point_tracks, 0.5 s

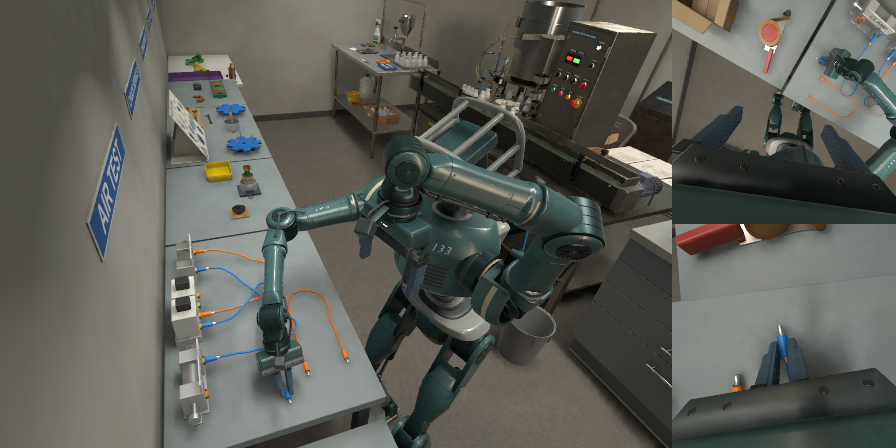R -129 433 1001, 14 97 22, -90 22 -39, 12. L 90 80 674, -5 82 58, -59 -49 64, 110. Base. Camera 952, 5 -81 -58
0: (277.3, 348.4, 0.975)
1: (291.1, 387.4, 1.007)
2: (279.3, 392.2, 0.995)
10: (395.9, 211.7, 0.605)
11: (362.7, 249.0, 0.716)
12: (413.0, 291.3, 0.633)
base: (0.000, 0.000, 0.000)

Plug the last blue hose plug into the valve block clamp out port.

0: (276.8, 344.0, 0.964)
1: (288.1, 384.7, 0.994)
2: (280.6, 387.5, 0.986)
10: (395.2, 212.2, 0.605)
11: (362.2, 249.4, 0.716)
12: (412.5, 291.8, 0.632)
